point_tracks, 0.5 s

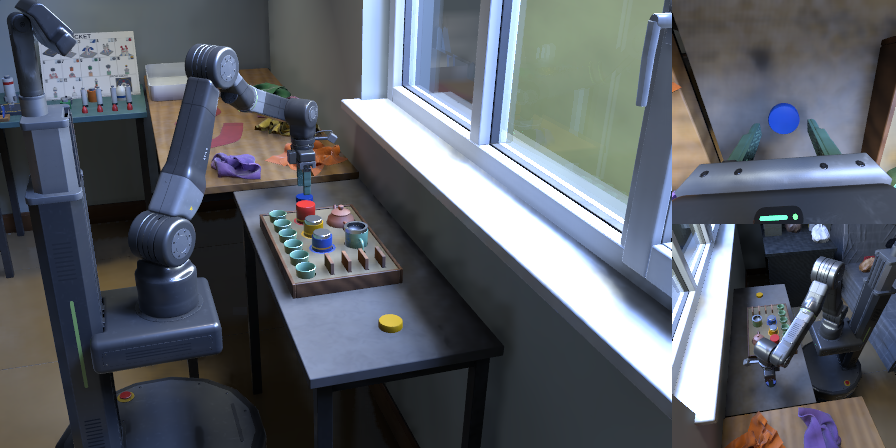R -95 -112 2147, 0 91 41, 28 39 -88, 66. Base. Camera 1584, 0 -91 -42
0: (302.0, 146.5, 2.098)
1: (299.5, 180.4, 2.185)
2: (306.4, 190.4, 2.109)
base: (0.000, 0.000, 0.000)

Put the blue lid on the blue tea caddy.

0: (302.1, 147.7, 2.098)
1: (299.6, 181.3, 2.185)
2: (306.4, 191.5, 2.110)
